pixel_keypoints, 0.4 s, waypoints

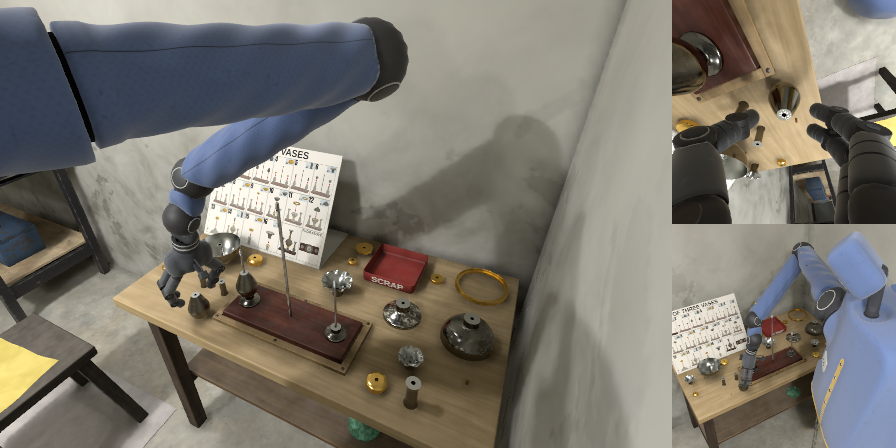R -370 172 991, -16 70 70, -79 34 -52, 65, tips 0 -45 176, 15 43 178, -15 43 178. Base. Camera 1493, -2 -84 -54

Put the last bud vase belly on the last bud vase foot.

R360584537380611536348635534i500500500m500500500 B500500500
